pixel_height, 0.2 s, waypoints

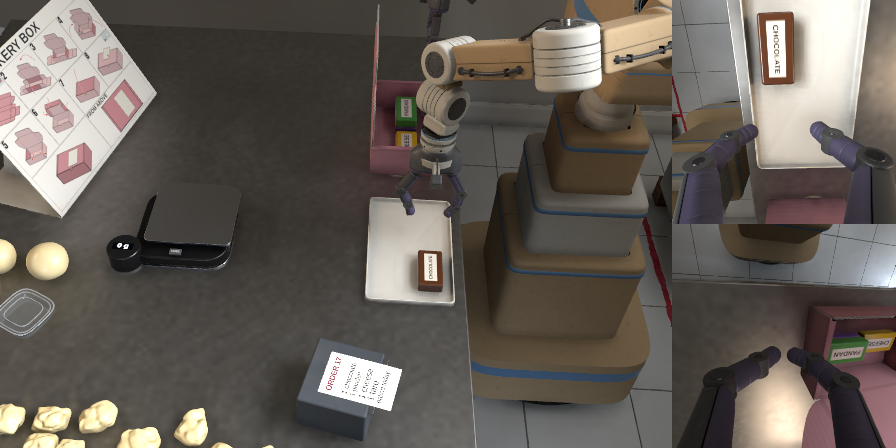R 228 1003 1511, -8 97 -24, -4 -24 -97, 5, tips 0 -11 146, 0 11 146. L 189 1024 1021, 0 100 -8, -100 1 6, 52, tips 0 34 146, 0 -34 147. Base. Camera 1114, 1 72 69, 100 -2 0

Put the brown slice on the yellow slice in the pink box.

R429048111500500500499t500500500i500500500 L432233079499501501501t500500500i500500500 B500500500
